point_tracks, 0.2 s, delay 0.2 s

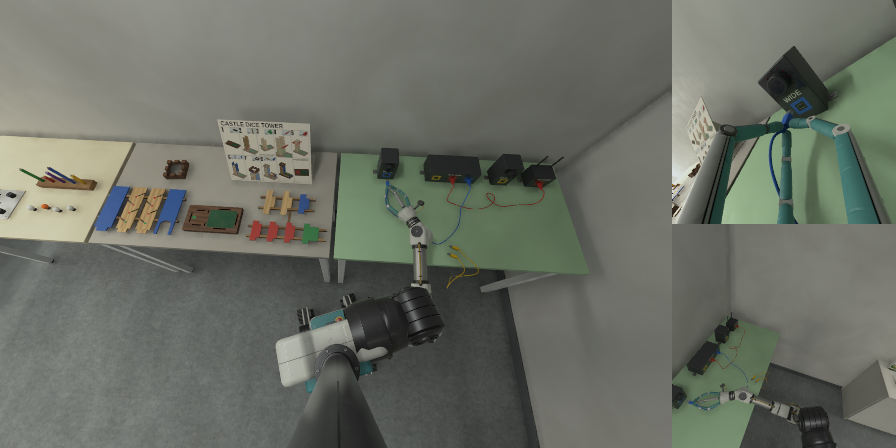R 255 -174 1204, -41 -78 47, 32 36 88, 9, tips 0 -8 199, 14 8 200, -5 8 199. Base. Camera 1099, 0 -40 -92
0: (400.7, 205.6, 1.148)
1: (387.1, 185.7, 1.192)
2: (387.9, 188.6, 1.217)
3: (0.000, -0.008, 0.199)
4: (0.014, 0.008, 0.200)
5: (-0.005, 0.008, 0.199)
base: (0.000, 0.000, 0.000)

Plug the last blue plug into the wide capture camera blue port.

0: (399.8, 204.4, 1.164)
1: (386.6, 185.0, 1.210)
2: (386.8, 187.2, 1.228)
3: (0.000, -0.003, 0.198)
5: (0.001, 0.000, 0.196)
